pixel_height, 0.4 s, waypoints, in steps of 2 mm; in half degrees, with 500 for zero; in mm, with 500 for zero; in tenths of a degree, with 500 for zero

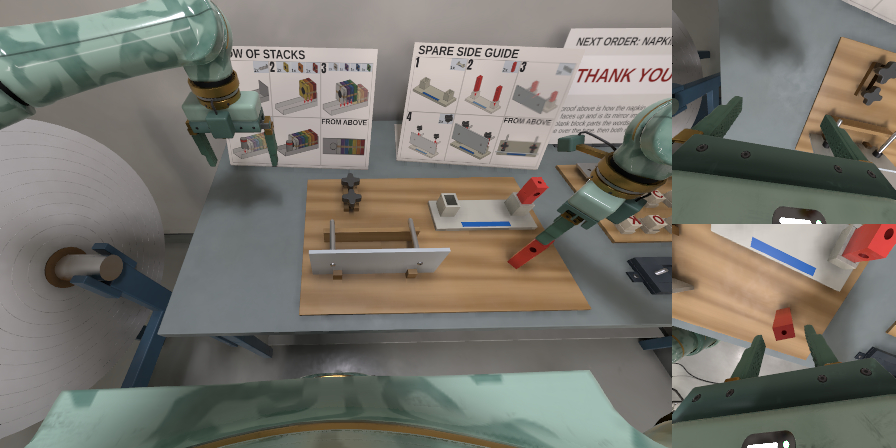R 408 385 255, 0 100 0, 81 0 59, 56. L -182 327 381, -1 100 -1, 100 1 3, 110. Base. Camera 1385, 0 82 57, 100 0 0

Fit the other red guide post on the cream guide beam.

R539243476500501500500 L242158529 B500500500
